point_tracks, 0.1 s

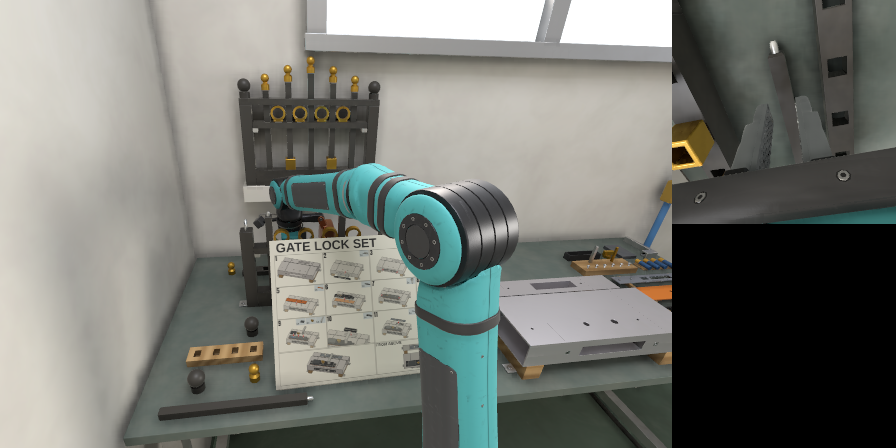R -131 118 1003, -3 89 45, -16 -44 88, 22. Base. Camera 615, 3 -90 -44
0: (288.7, 226.7, 0.950)
1: (290.3, 267.5, 0.984)
2: (289.6, 259.5, 1.022)
base: (0.000, 0.000, 0.000)

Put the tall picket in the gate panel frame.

0: (288.7, 228.7, 0.953)
1: (290.3, 269.3, 0.988)
2: (289.7, 261.3, 1.025)
